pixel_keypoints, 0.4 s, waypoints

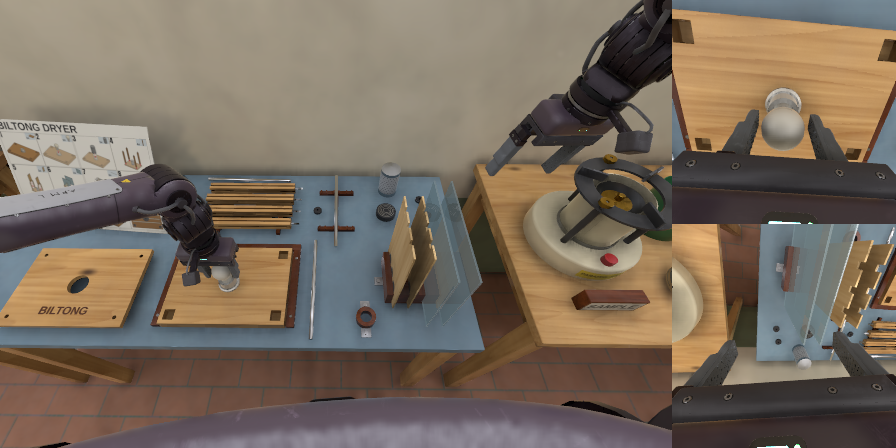R 325 -101 528, -17 50 85, -97 8 -24, 110. L -272 115 724, 0 59 81, -100 -1 1, 56. Base. Head -4 54. Camera 742, 0 -58 -81

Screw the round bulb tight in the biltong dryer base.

R743329500 L368531500373587477400555523
